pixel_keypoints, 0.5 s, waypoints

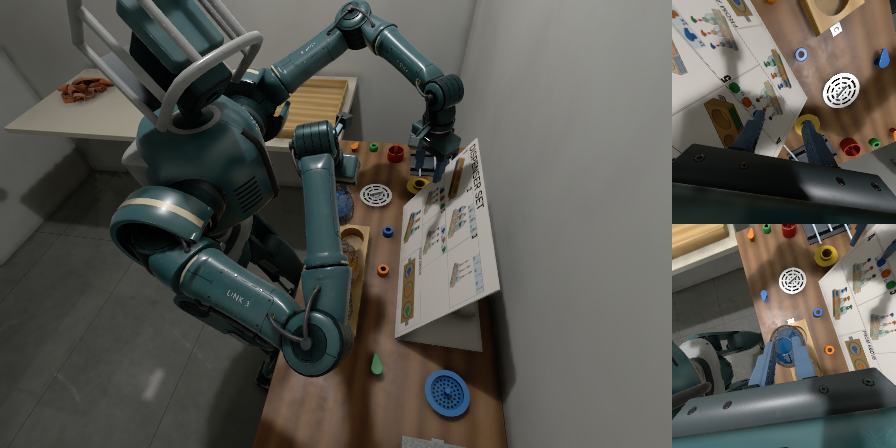R 3 -89 748, 17 20 96, 97 16 -20, 23. L 230 -132 854, 5 64 76, -55 -62 56, 52. Base. Camera 1624, -5 -65 -76

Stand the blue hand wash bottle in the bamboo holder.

R505450615505470597520472601 L599359500 B500500500
